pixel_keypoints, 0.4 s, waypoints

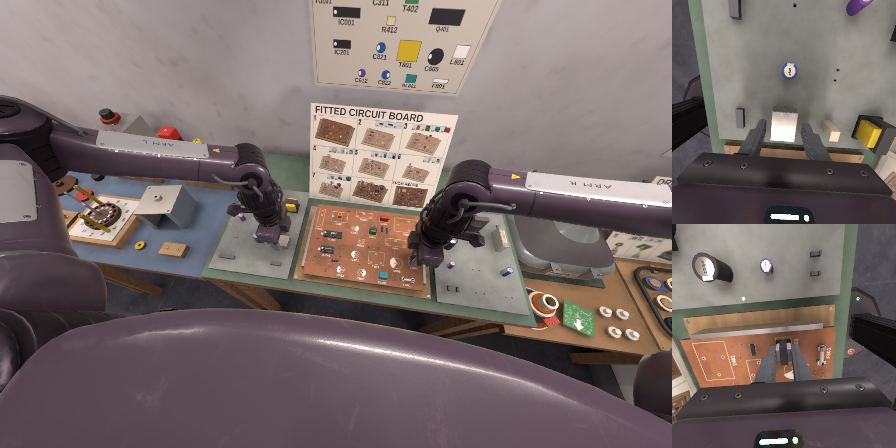R 221 93 615, 1 52 85, -15 84 -52, 20. L -167 44 672, 0 52 85, 15 -85 51, 50. Base. Camera 631, 0 -52 -86

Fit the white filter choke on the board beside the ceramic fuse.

R593520512578543506578558515 L435492518 B500500500
